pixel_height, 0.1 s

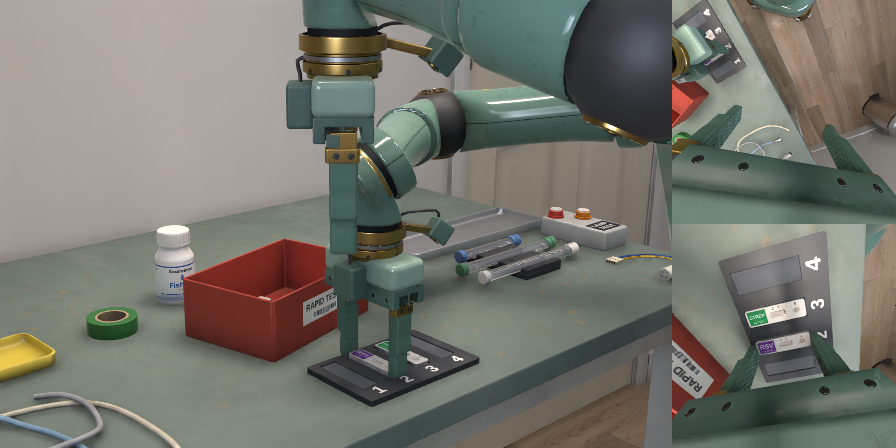R 41 428 955, 0 100 0, 65 0 -76, 69. L 5 212 749, 0 100 0, 0 0 -100, 110. Camera 449, 0 28 96, 100 0 0

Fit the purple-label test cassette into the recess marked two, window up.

R372354020500500500515 L342216237
